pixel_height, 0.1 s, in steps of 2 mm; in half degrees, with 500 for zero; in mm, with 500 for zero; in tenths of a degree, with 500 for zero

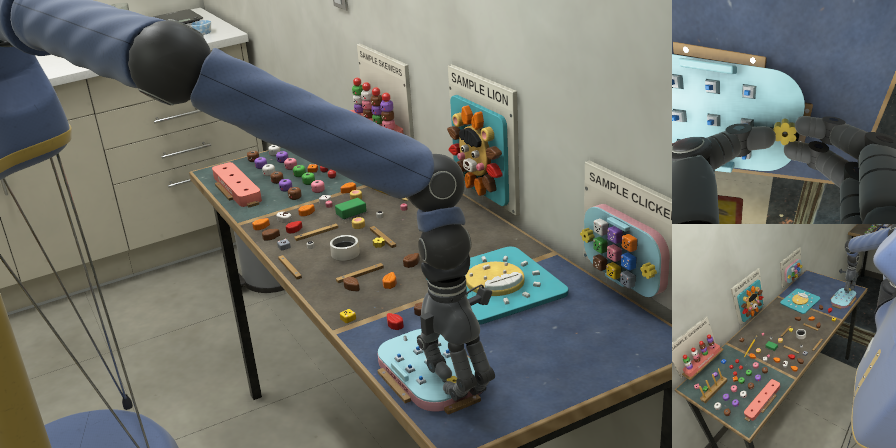R 90 906 1167, -1 100 0, 50 0 -87, 14, tips 0 -21 158, 15 21 160, -15 11 161. Base. Camera 1735, -5 45 89, 99 11 0

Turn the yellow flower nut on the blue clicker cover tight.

R453383415500500500507t500497500i500504500m500505500 B500500500
